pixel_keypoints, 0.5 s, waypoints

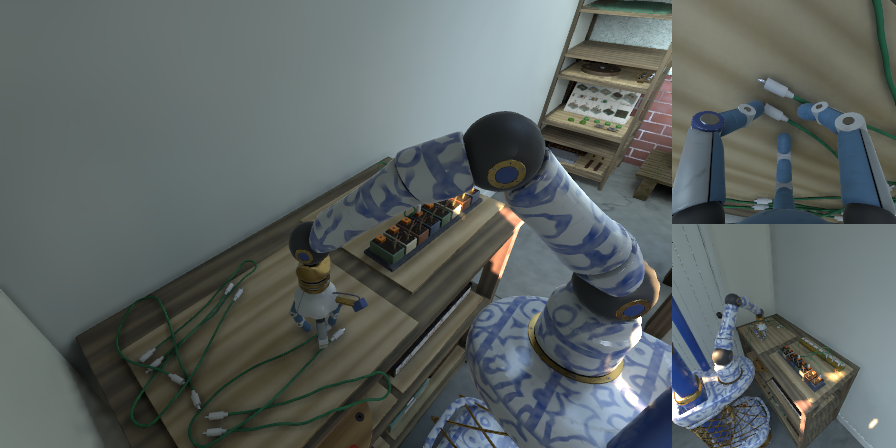R -36 227 779, 3 78 63, -74 44 -51, 42, tips 0 -34 147, 23 13 146, -23 14 146. Base. Camera 1537, -3 -78 -63

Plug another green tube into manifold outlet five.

R478597493493639496469666491t500506500i505504501m495503500 B500500500
